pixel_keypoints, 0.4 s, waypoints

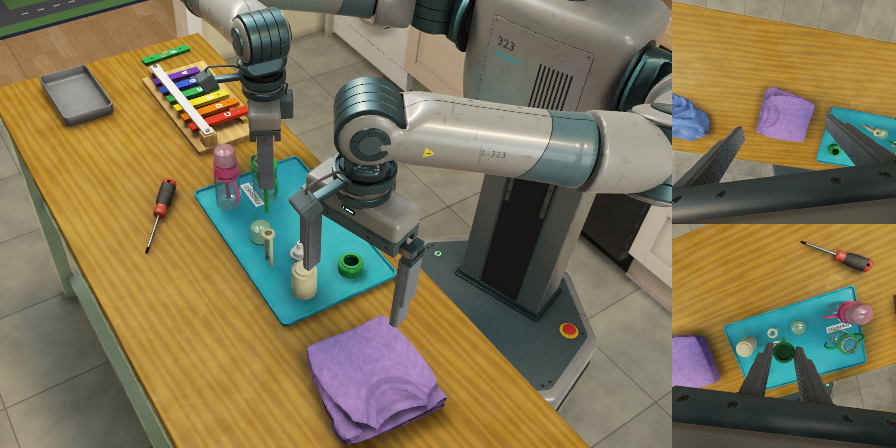R -117 -85 1206, -4 70 71, -10 -71 69, 33. L 23 78 909, -4 70 71, -77 -47 42, 128. Camera 1002, 4 -70 -71

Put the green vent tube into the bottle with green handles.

R424249587426346584425323579 L523489500473546500564635500
